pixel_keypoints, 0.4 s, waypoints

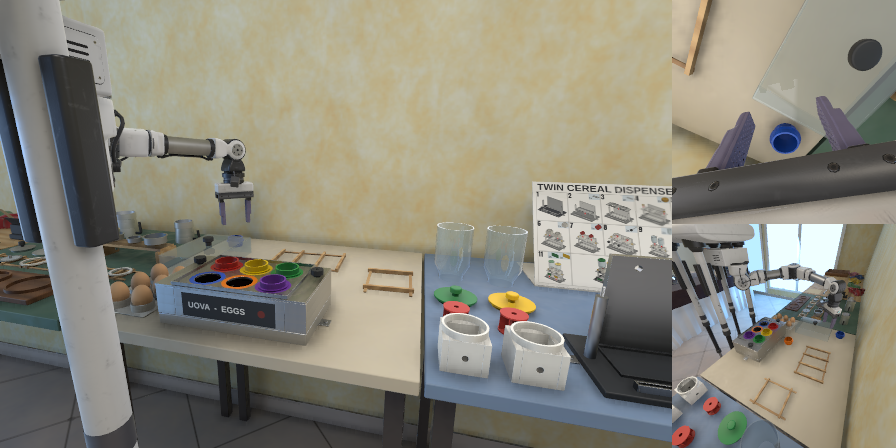R -326 -14 1118, -1 97 23, -85 11 -51, 68. Base. Camera 370, 1 -97 -23

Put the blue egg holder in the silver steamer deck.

R396454593410502590385506594 B500500500
